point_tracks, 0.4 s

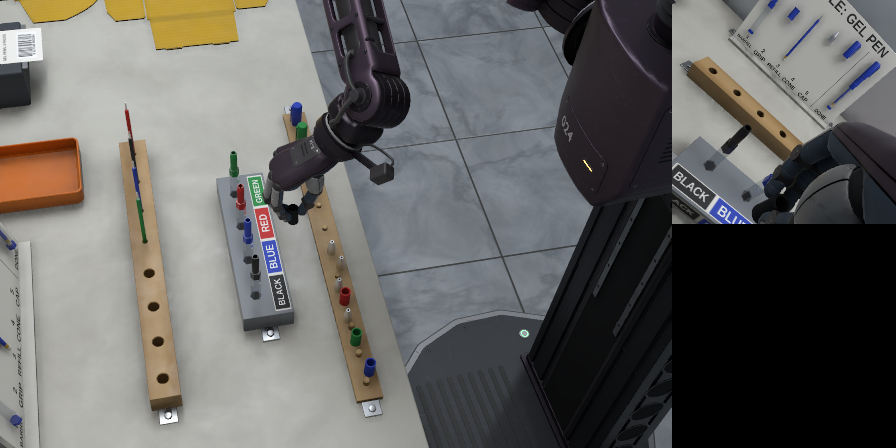R -54 -19 1265, -6 60 80, -97 13 -18, 8, tips 13 30 105, 20 51 105, 5 50 106, -9 35 51, -18 34 46. Base. Camera 1146, 6 -60 -80
0: (296.6, 147.6, 1.169)
1: (304.1, 206.9, 1.267)
2: (283.2, 209.7, 1.262)
3: (0.013, 0.030, 0.105)
4: (0.020, 0.051, 0.105)
5: (0.005, 0.050, 0.106)
6: (-0.009, 0.035, 0.051)
7: (-0.018, 0.034, 0.046)
base: (0.000, 0.000, 0.000)

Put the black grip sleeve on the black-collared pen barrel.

0: (259.5, 173.3, 1.124)
1: (267.2, 233.3, 1.221)
2: (251.6, 235.4, 1.218)
3: (0.013, 0.035, 0.104)
4: (0.020, 0.049, 0.104)
5: (0.005, 0.047, 0.104)
6: (-0.008, 0.034, 0.052)
